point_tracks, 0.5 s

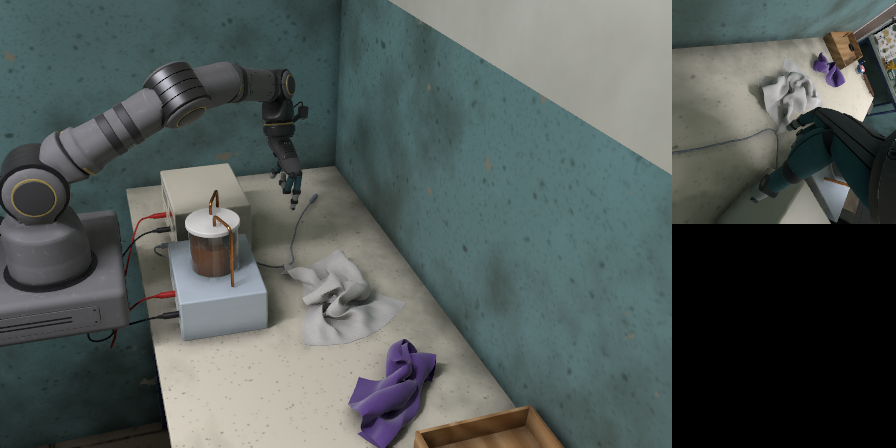R -111 -71 1514, -27 71 65, 47 69 -56, 60, tips 12 -10 103, 12 89 103, 5 37 62. Base. Camera 836, 4 -87 -50
0: (295.5, 144.0, 1.436)
1: (274.0, 176.4, 1.536)
2: (290.3, 201.8, 1.491)
3: (0.012, -0.010, 0.103)
4: (0.012, 0.089, 0.103)
5: (0.005, 0.037, 0.062)
base: (0.000, 0.000, 0.000)

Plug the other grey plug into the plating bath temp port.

0: (294.4, 143.7, 1.439)
1: (273.0, 176.2, 1.539)
2: (289.4, 201.5, 1.494)
5: (0.005, 0.037, 0.061)
base: (-0.022, 0.116, 0.003)
